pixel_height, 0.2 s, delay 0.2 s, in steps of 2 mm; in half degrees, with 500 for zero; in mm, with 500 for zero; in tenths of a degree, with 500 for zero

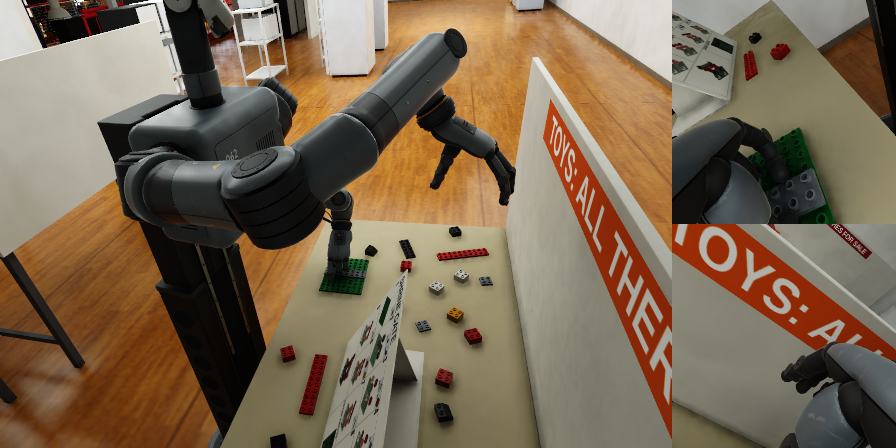R 204 368 653, 0 100 0, 93 0 -37, 96, tips 17 -13 122, 29 106 123, 6 107 125, -18 107 121. L -77 831 998, -6 100 3, 7 -2 100, 15, tips 18 -25 108, 26 -67 109, 6 -45 63, -14 -43 56. Base. Camera 1606, -5 55 84, 100 9 0

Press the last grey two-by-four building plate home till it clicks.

R468185619 L335269392498522499496t500497500i500502501m500501511r500503511 B500500500
